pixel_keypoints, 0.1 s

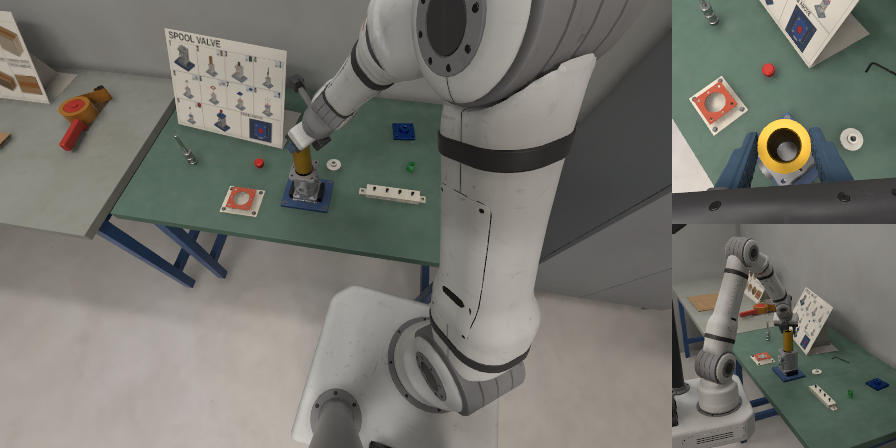R -92 -208 718, -41 4 91, 69 -64 34, 48. Camera 767, 0 -47 -88

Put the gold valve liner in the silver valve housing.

R480360521456393521472374515
